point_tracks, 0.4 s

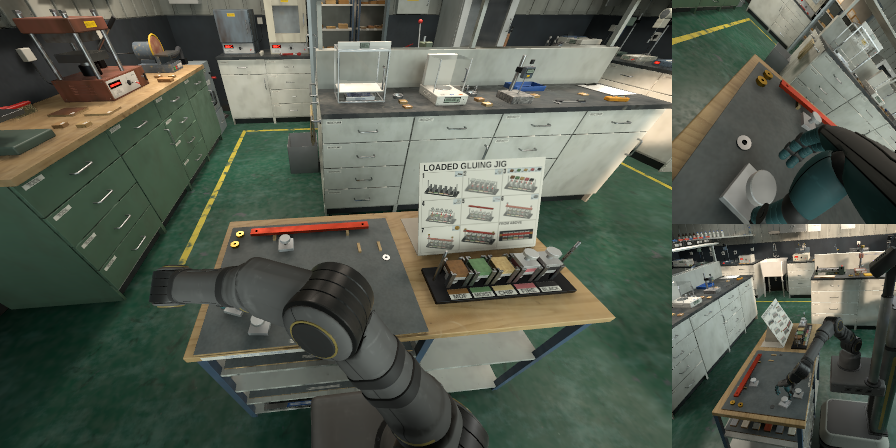R -271 179 637, 0 75 66, 24 -64 73, 56, tips 13 5 105, 18 74 105, 4 73 105. Base. Camera 632, 0 -75 -67
0: (214.8, 262.6, 0.557)
1: (221.4, 305.5, 0.609)
2: (237.7, 280.5, 0.664)
3: (0.013, 0.005, 0.105)
4: (0.018, 0.074, 0.105)
5: (0.004, 0.073, 0.105)
base: (0.000, 0.000, 0.000)

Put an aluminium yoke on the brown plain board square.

0: (220.0, 273.4, 0.584)
1: (225.9, 313.7, 0.636)
2: (241.2, 289.0, 0.691)
5: (0.004, 0.073, 0.106)
